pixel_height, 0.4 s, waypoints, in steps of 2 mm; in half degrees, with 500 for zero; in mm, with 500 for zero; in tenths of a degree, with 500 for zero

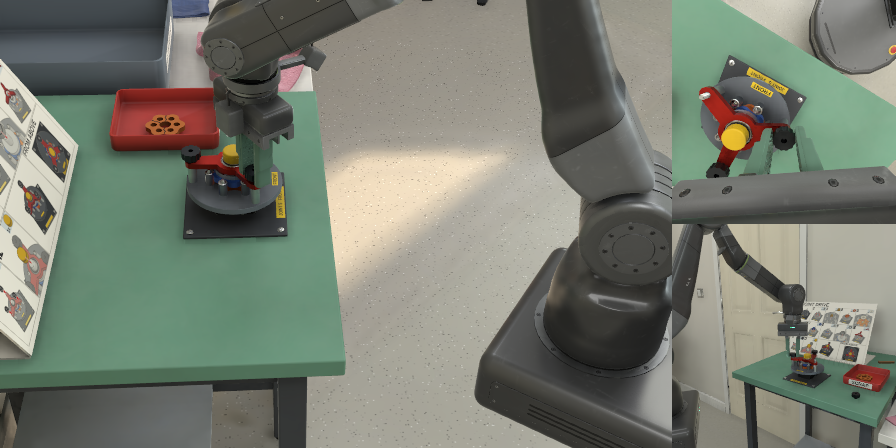R -84 768 1020, 0 100 0, 62 0 -79, 25. Base. Camera 1705, 2 64 77, 100 -3 0

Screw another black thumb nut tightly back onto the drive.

R254169469500571500515
